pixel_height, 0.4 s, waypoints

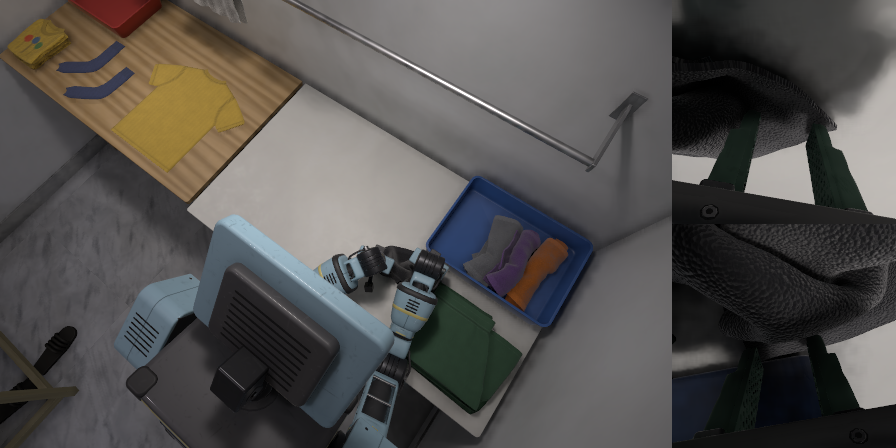R 248 1237 320, 19 94 28, -82 -1 58, 34. L 84 1241 339, 15 94 31, -89 -1 45, 36. Base. Camera 1267, -4 94 35, 100 5 0

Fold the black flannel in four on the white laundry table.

R427262024500500500500 L377257022500500500497 B500500500
